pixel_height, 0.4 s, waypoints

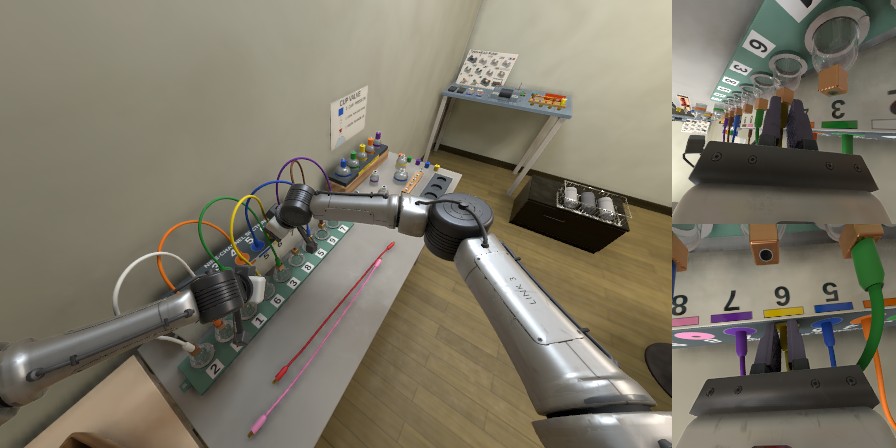R -176 485 431, -53 81 25, -43 0 -90, 12. L -199 514 280, 6 81 58, -100 0 9, 12. Base. Camera 603, 0 73 69, 100 0 0

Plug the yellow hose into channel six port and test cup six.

R274230117500500501511 L256283087501500500511 B500500500
